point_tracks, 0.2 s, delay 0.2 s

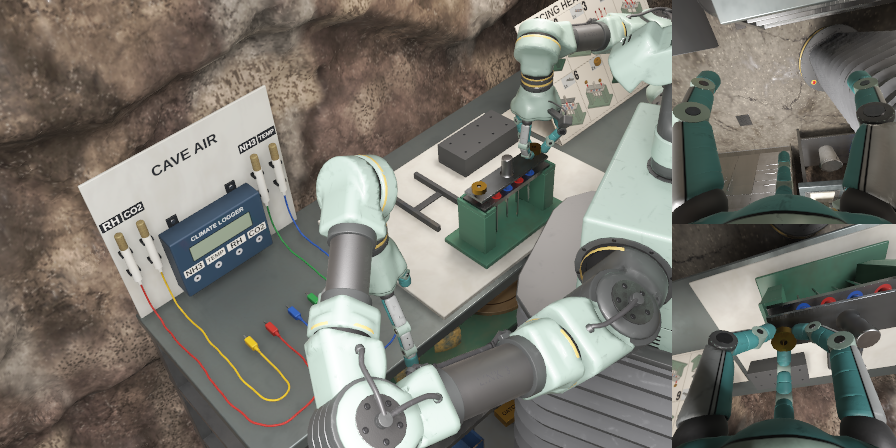R 400 -154 1551, 14 73 67, -99 4 15, 23, tips 0 -19 146, 16 9 146, -17 10 146. L 57 132 1055, 14 73 67, 50 -64 59, 142, tips 0 82 147, 71 -41 147, -71 -41 147. Base. Camera 1159, -14 -73 -67
0: (535.2, 96.5, 1.471)
1: (543.8, 145.9, 1.548)
2: (522.2, 147.1, 1.555)
3: (0.000, -0.019, 0.146)
4: (0.016, 0.009, 0.146)
5: (-0.017, 0.010, 0.146)
10: (366.8, 258.0, 0.974)
11: (403.1, 278.8, 1.103)
12: (348.0, 363.0, 1.007)
13: (0.000, 0.082, 0.147)
14: (0.071, -0.041, 0.147)
15: (-0.071, -0.041, 0.147)
base: (0.000, 0.000, 0.000)

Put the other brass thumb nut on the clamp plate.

0: (534.5, 96.5, 1.472)
1: (542.9, 144.2, 1.553)
2: (522.1, 148.6, 1.552)
3: (0.000, -0.021, 0.146)
4: (0.017, 0.011, 0.146)
5: (-0.018, 0.011, 0.146)
10: (366.9, 258.2, 0.974)
11: (403.1, 278.9, 1.102)
12: (348.0, 363.2, 1.007)
